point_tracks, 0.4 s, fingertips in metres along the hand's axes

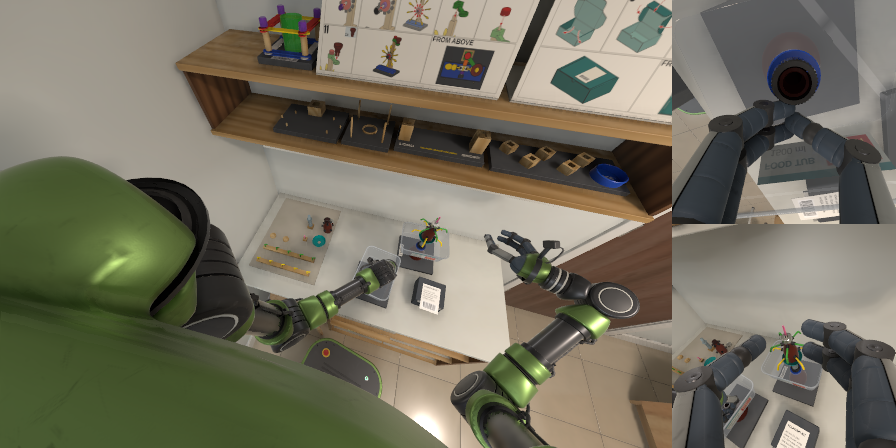R 467 40 649, -19 -58 79, 98 -7 18, 32, tips 0 -25 145, 12 24 147, -12 24 147. L 195 247 967, -1 56 83, 67 -61 42, 0, tips 0 10 141, 12 1 144, -12 4 143. Base. Camera 1060, 0 -55 -83
0: (533.1, 267.5, 0.553)
1: (488.5, 237.7, 0.644)
2: (503.8, 236.3, 0.653)
3 thumb: (0.000, -0.025, 0.145)
4 index: (0.012, 0.024, 0.147)
5 middle: (-0.012, 0.024, 0.147)
10: (385.7, 269.4, 0.868)
11: (381.4, 278.5, 0.971)
12: (378.7, 281.8, 0.963)
13 thumb: (0.000, 0.010, 0.141)
14 index: (0.012, 0.001, 0.144)
15 middle: (-0.012, 0.004, 0.143)
base: (0.000, 0.000, 0.000)

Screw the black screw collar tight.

0: (533.0, 267.3, 0.554)
1: (488.4, 237.6, 0.644)
2: (503.8, 236.1, 0.654)
10: (386.8, 268.2, 0.857)
11: (382.9, 277.1, 0.961)
12: (379.6, 281.1, 0.952)
13 thumb: (0.000, 0.019, 0.145)
14 index: (0.012, -0.002, 0.146)
15 middle: (-0.012, -0.002, 0.146)
